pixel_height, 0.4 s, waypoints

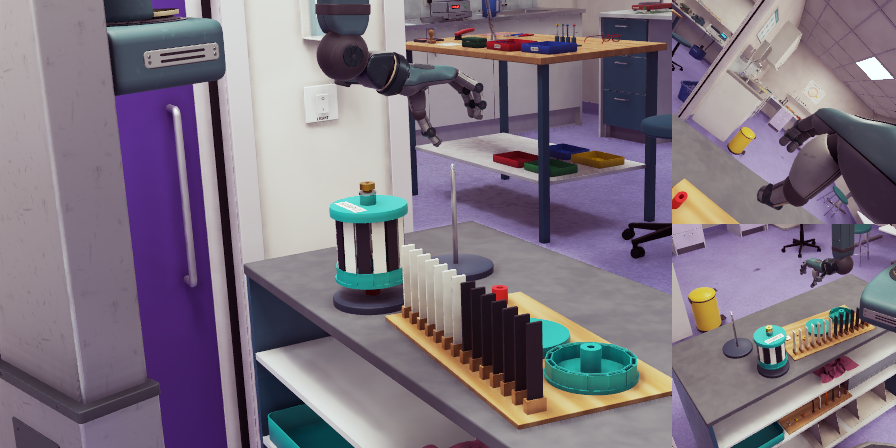R 172 271 1611, 41 88 23, 82 -47 34, 62, tips 15 8 124, 21 85 126, 4 85 125. Base. Camera 628, -2 25 97, 100 6 0

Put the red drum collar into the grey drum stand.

R453124356500499500499t500500501i500500500m500500500 B588504552
